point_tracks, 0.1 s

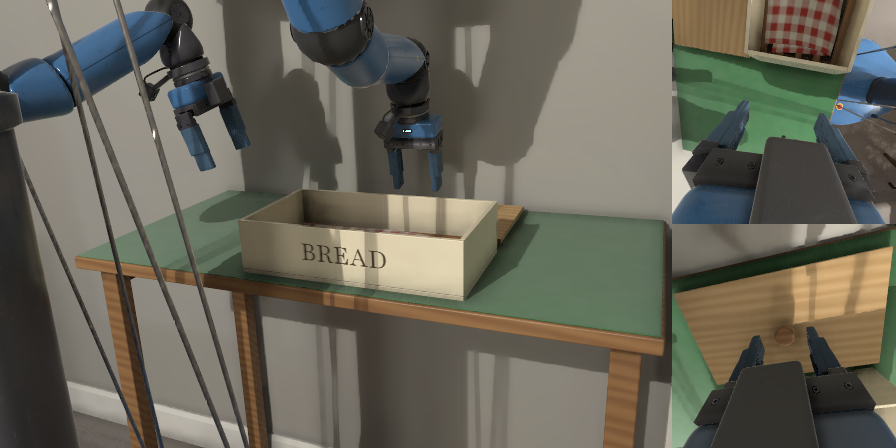R 149 -78 1183, 15 88 46, 90 8 -44, 63. L -187 -121 1079, 34 89 30, -42 43 -80, 94. Base. Camera 1124, -6 -95 -30
0: (410.4, 118.0, 1.128)
1: (395.3, 179.4, 1.201)
2: (438.3, 181.6, 1.165)
10: (193.9, 81.7, 1.043)
11: (202.8, 162.8, 1.034)
12: (241.4, 139.5, 1.125)
base: (0.000, 0.000, 0.000)

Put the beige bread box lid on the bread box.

0: (410.4, 133.0, 1.136)
1: (395.3, 193.2, 1.208)
2: (438.1, 195.7, 1.173)
10: (193.9, 81.7, 1.043)
11: (202.9, 162.7, 1.034)
12: (241.4, 139.5, 1.125)
